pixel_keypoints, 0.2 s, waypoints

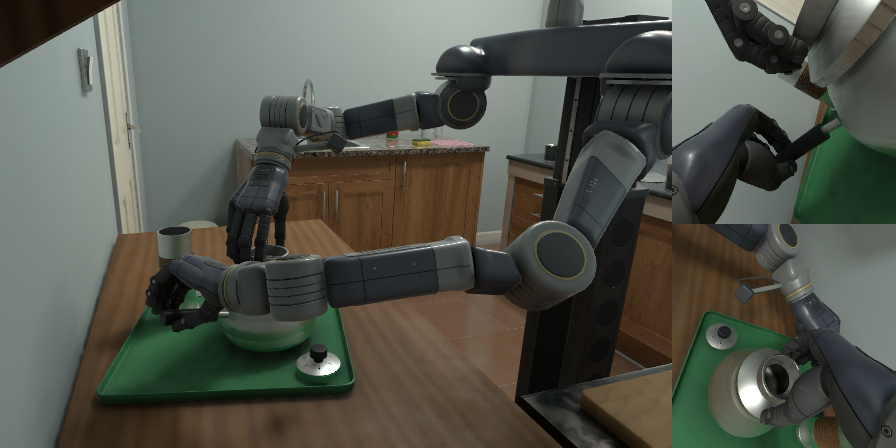R -107 47 785, -2 95 30, -27 28 -92, 80, tips 15 -1 125, 21 94 126, 4 94 126, -13 94 122, -27 93 108. L -227 129 701, -67 66 34, 47 73 -50, 16, tips 14 -31 124, 20 -61 125, 5 -63 125, -12 -56 122, -28 -59 110. Base. Camera 422, 2 -96 -29

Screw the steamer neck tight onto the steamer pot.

R430432501433526505431560495t500500500m500500500r500500500l499503500 L390552500343642505338624494t505469486i500521491m500511496r500500500l500500500 B500500500
